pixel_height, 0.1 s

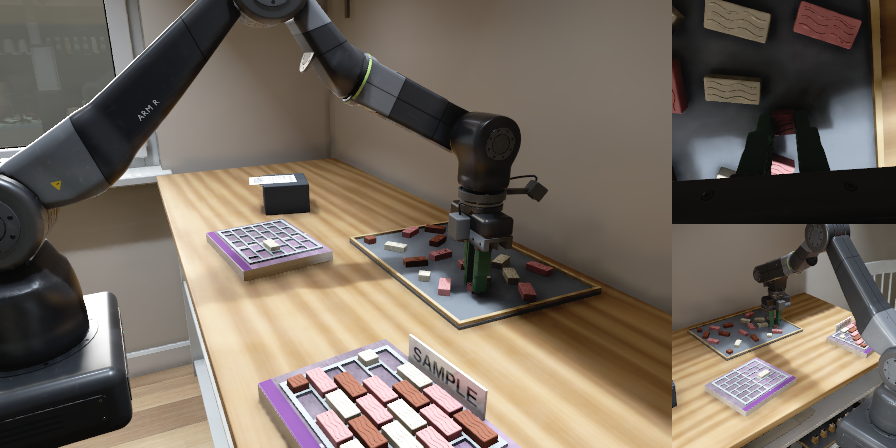R 214 346 715, 0 100 0, 23 0 -97, 17. Base. Camera 370, -1 32 95, 100 2 0

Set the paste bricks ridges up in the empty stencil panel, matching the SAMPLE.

R474275032500500500483 B500500500
